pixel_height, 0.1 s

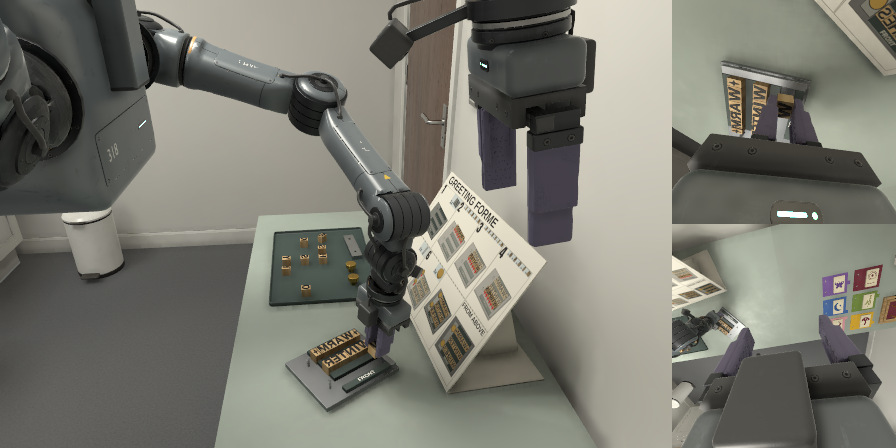R 143 165 365, 15 99 0, 5 -1 -100, 94. L 64 634 747, -8 99 12, 58 14 -80, 21. Base. Camera 697, -1 45 89, 100 2 0

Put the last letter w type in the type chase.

R520196533 L377344060500500500491 B500500500
